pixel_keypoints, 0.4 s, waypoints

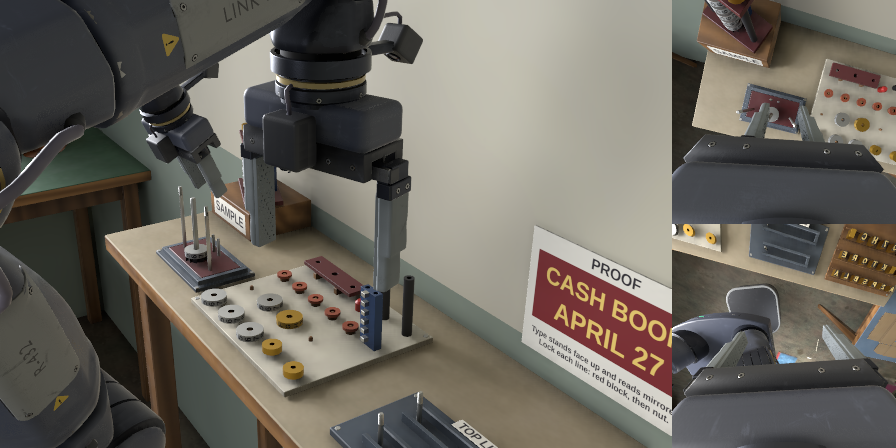R -11 19 616, 0 91 40, 78 25 -57, 110. L -190 -60 1198, 31 71 63, 68 30 -67, 41. Camera 567, 0 -91 -41

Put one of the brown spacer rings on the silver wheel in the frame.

R485306500424503500555573501 L410439490453535499421519493
